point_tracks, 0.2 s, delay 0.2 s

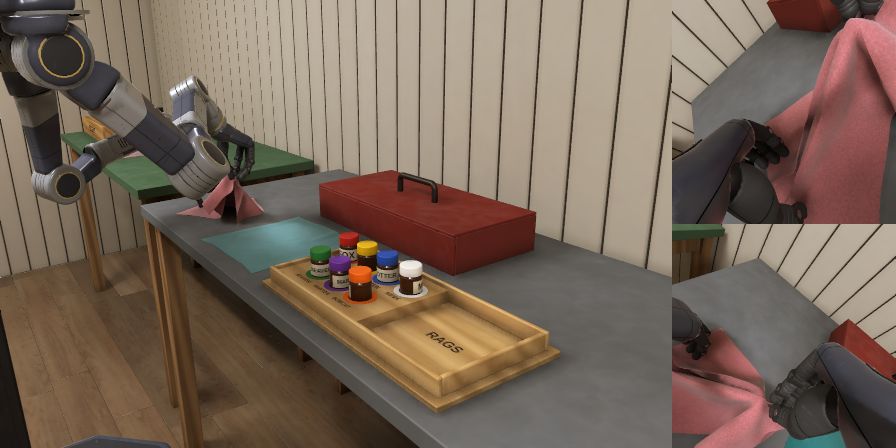R -247 -124 1527, -1 93 38, 77 -24 60, 0, tips 16 37 125, 21 50 126, 4 50 125, -13 47 122, -27 49 109. L -330 -62 1681, 7 97 25, -95 14 -26, 54, tips 15 -13 124, 21 -82 125, 4 -81 125, -13 -82 121, -27 -85 109. Base. Camera 474, -4 -95 -32
0: (232.0, 124.3, 1.482)
1: (231.2, 173.2, 1.521)
2: (238.2, 171.6, 1.533)
3: (0.016, 0.037, 0.125)
4: (0.021, 0.050, 0.126)
5: (0.004, 0.050, 0.125)
6: (-0.013, 0.047, 0.122)
7: (-0.027, 0.049, 0.109)
10: (207.8, 155.9, 1.652)
11: (199.4, 201.7, 1.672)
12: (226.9, 198.2, 1.691)
13: (0.015, -0.013, 0.124)
14: (0.021, -0.082, 0.125)
15: (0.004, -0.081, 0.125)
16: (-0.013, -0.082, 0.121)
17: (-0.027, -0.085, 0.109)
base: (0.000, 0.000, 0.000)

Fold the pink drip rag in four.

0: (232.2, 124.3, 1.483)
1: (231.3, 173.2, 1.522)
2: (238.3, 171.6, 1.534)
3: (0.017, 0.055, 0.118)
4: (0.020, 0.040, 0.122)
5: (0.004, 0.045, 0.122)
6: (-0.013, 0.048, 0.122)
10: (207.9, 157.3, 1.653)
11: (191.5, 204.0, 1.667)
12: (234.6, 198.6, 1.697)
13: (0.015, 0.014, 0.122)
14: (0.021, -0.097, 0.125)
15: (0.004, -0.108, 0.123)
16: (-0.013, -0.098, 0.122)
17: (-0.027, -0.096, 0.106)
